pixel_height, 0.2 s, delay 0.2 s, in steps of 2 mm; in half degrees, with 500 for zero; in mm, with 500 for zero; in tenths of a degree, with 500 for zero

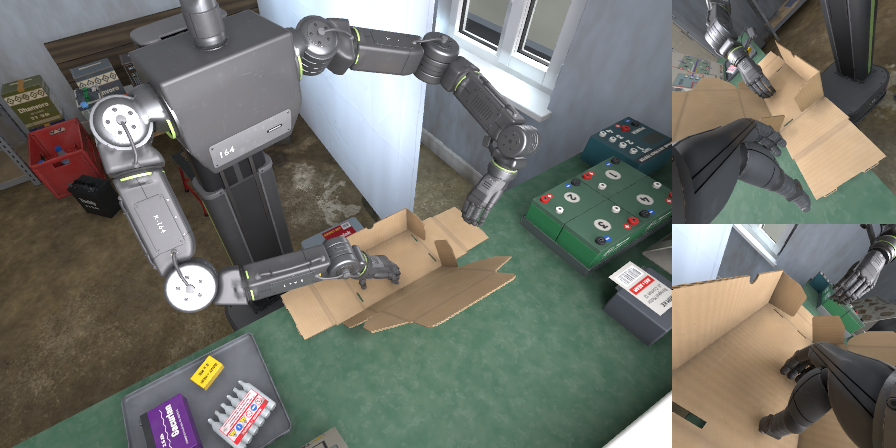R 39 841 538, 1 100 0, 90 -1 44, 56, tips 12 3 104, 17 71 105, 3 73 105, -10 74 102, -24 76 92. L 302 744 667, 19 97 12, 81 -23 54, 60, tips 13 -2 106, 17 -77 105, 3 -71 105, -10 -71 102, -22 -70 93. Base. Camera 1616, -6 75 65, 100 8 0

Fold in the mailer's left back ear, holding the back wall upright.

R375282381500500501498t500504501i501502500m500501500r500500500l500499500 L450225437489504519486t500494499i500507501m500501499r500500500l499496498 B500500500
